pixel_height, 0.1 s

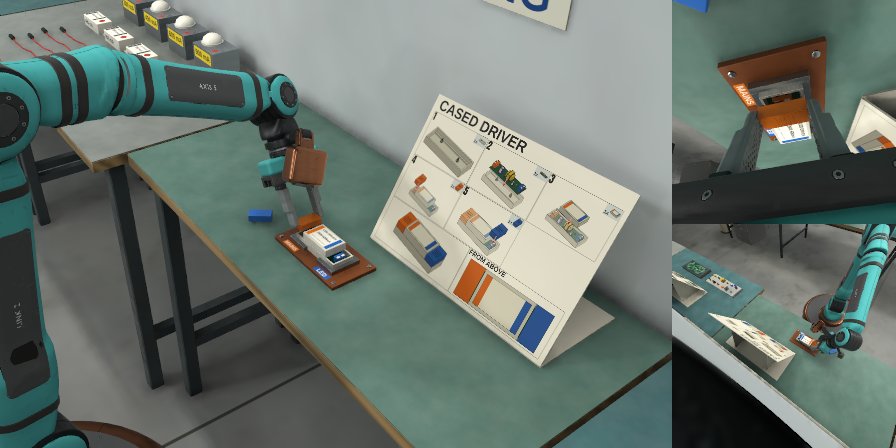R -47 767 1116, 30 86 -41, 81 0 59, 45. Camera 823, 1 58 82, 100 -1 0

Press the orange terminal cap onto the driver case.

R305215055500500500490
